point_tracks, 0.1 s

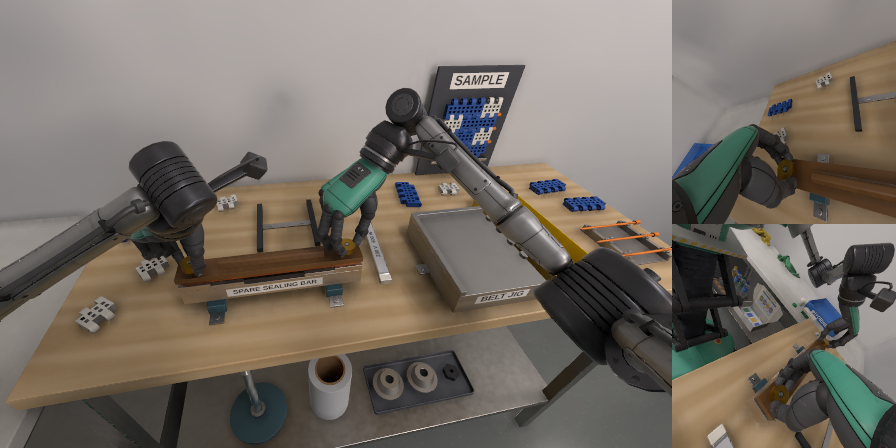R 19 32 515, -3 78 63, -83 32 -45, 20, tips 16 29 124, 24 63 125, 6 64 125, -10 43 56, -22 42 51. L -225 59 477, -3 77 64, 74 44 -50, 21, tips 15 -29 124, 24 -64 125, 7 -65 125, -10 -43 56, -22 -42 51. Base. Head -12 31. Camera 1298, 3 -78 -63
0: (351.3, 179.9, 0.440)
1: (356.1, 237.6, 0.524)
2: (336.6, 246.0, 0.506)
3: (0.016, 0.029, 0.124)
4: (0.024, 0.063, 0.125)
5: (0.006, 0.064, 0.125)
6: (-0.010, 0.043, 0.056)
7: (-0.022, 0.042, 0.051)
10: (165.0, 197.7, 0.401)
11: (197.0, 267.8, 0.467)
12: (183.8, 254.5, 0.488)
13: (0.015, -0.029, 0.124)
14: (0.024, -0.064, 0.125)
15: (0.007, -0.065, 0.125)
16: (-0.010, -0.043, 0.056)
17: (-0.022, -0.042, 0.051)
base: (0.000, 0.000, 0.000)
head: (-0.202, 0.549)

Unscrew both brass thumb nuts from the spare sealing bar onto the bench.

0: (349.9, 179.7, 0.439)
1: (350.1, 238.1, 0.522)
2: (340.5, 245.6, 0.506)
3: (0.016, 0.050, 0.117)
4: (0.022, 0.053, 0.122)
5: (0.005, 0.055, 0.122)
7: (-0.021, 0.042, 0.051)
10: (163.1, 197.9, 0.401)
11: (195.1, 264.3, 0.473)
12: (182.8, 258.9, 0.481)
13: (0.018, -0.050, 0.117)
14: (0.022, -0.052, 0.122)
15: (0.006, -0.053, 0.120)
16: (-0.010, -0.044, 0.055)
17: (-0.021, -0.042, 0.051)
